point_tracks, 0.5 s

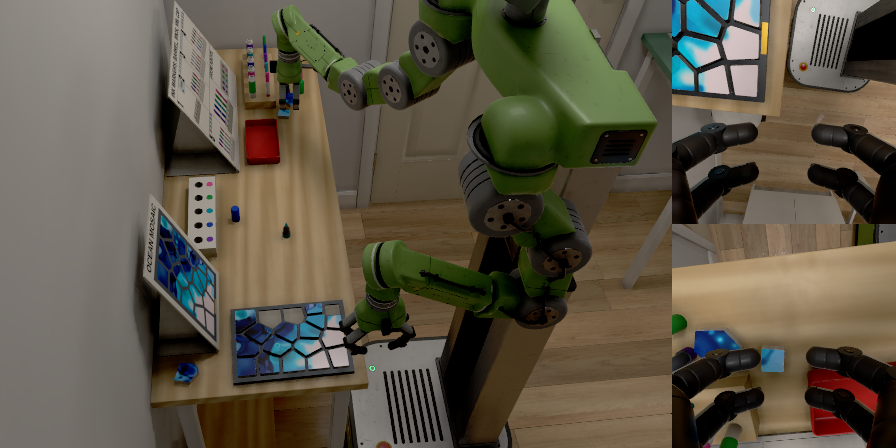R -131 -345 1947, -4 67 74, 4 75 -66, 34, tips 18 -25 131, 18 25 131, -18 24 130, -18 -25 131. L 77 236 1364, -4 66 75, 98 -13 17, 40, tips 19 28 131, 18 -28 130, -18 -28 131, -18 28 130. Base. Camera 1302, 4 -66 -75
0: (288.3, 65.5, 1.858)
1: (288.7, 95.1, 1.965)
2: (288.6, 107.0, 1.929)
3: (0.018, -0.025, 0.131)
4: (0.018, 0.025, 0.131)
5: (-0.018, 0.024, 0.130)
6: (-0.018, -0.025, 0.131)
10: (379.5, 307.6, 1.274)
11: (388.6, 339.6, 1.369)
12: (359.3, 344.4, 1.359)
13: (0.019, 0.028, 0.131)
14: (0.018, -0.028, 0.130)
15: (-0.018, -0.028, 0.131)
16: (-0.018, 0.028, 0.130)
base: (0.000, 0.000, 0.000)

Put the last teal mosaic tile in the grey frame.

0: (288.7, 64.5, 1.863)
1: (289.2, 93.8, 1.971)
2: (288.9, 105.8, 1.936)
5: (-0.018, 0.025, 0.131)
10: (379.5, 307.8, 1.274)
11: (388.6, 339.8, 1.369)
12: (359.3, 344.5, 1.359)
15: (-0.018, -0.028, 0.130)
